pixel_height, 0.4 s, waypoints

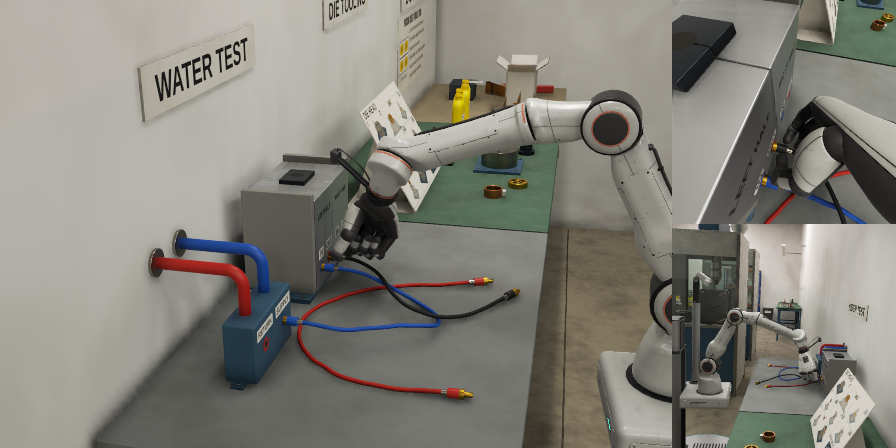R -9 730 1702, -53 84 -14, 29 34 90, 10, tips 24 44 155, 25 89 156, 9 61 103, -14 57 89, -30 55 82. Base. Camera 777, -1 35 94, 100 2 0

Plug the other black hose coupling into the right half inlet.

R350248074501504499499t500500500i500499500m500501502r500500504l501500502 B500500500
